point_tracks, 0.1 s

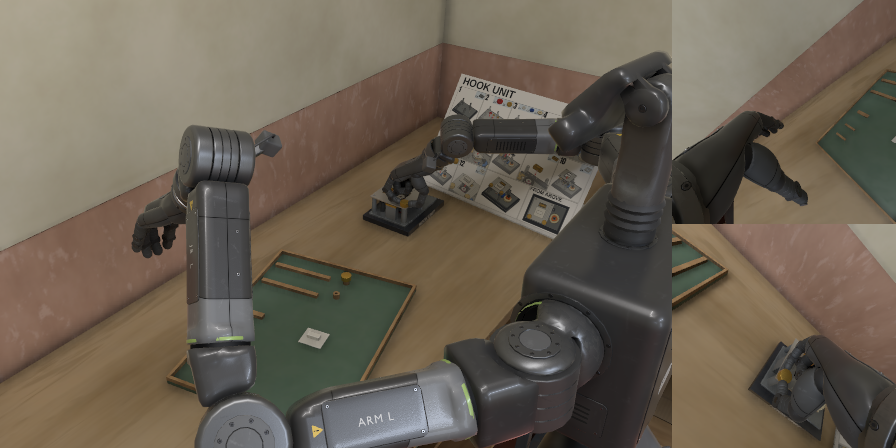R 161 -41 1479, 2 84 54, -87 -25 42, 8, tips 17 31 106, 18 64 107, 6 45 63, -10 42 56, -22 42 51. L -202 48 877, 1 84 55, 78 34 -53, 96, tips 15 12 123, 21 -106 124, 4 -106 125, -13 -107 122, -28 -104 102. Base. Camera 845, -1 -84 -55
0: (406.1, 159.3, 1.415)
1: (409.3, 206.8, 1.473)
2: (398.3, 203.8, 1.485)
3: (0.017, 0.031, 0.106)
4: (0.018, 0.064, 0.107)
5: (0.006, 0.045, 0.063)
6: (-0.010, 0.042, 0.056)
7: (-0.022, 0.042, 0.051)
10: (176.1, 182.2, 0.811)
11: (217.4, 273.4, 0.846)
12: (162.7, 242.7, 0.908)
13: (0.015, 0.012, 0.123)
14: (0.021, -0.106, 0.124)
15: (0.004, -0.106, 0.125)
16: (-0.013, -0.107, 0.122)
17: (-0.028, -0.104, 0.102)
base: (0.000, 0.000, 0.000)

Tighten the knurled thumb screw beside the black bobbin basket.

0: (405.7, 159.3, 1.415)
1: (406.4, 207.1, 1.473)
2: (400.9, 203.5, 1.487)
3: (0.018, 0.038, 0.103)
4: (0.019, 0.057, 0.104)
5: (0.006, 0.045, 0.062)
6: (-0.010, 0.043, 0.056)
7: (-0.021, 0.041, 0.052)
10: (176.1, 182.3, 0.811)
11: (217.5, 273.4, 0.846)
12: (162.8, 242.7, 0.908)
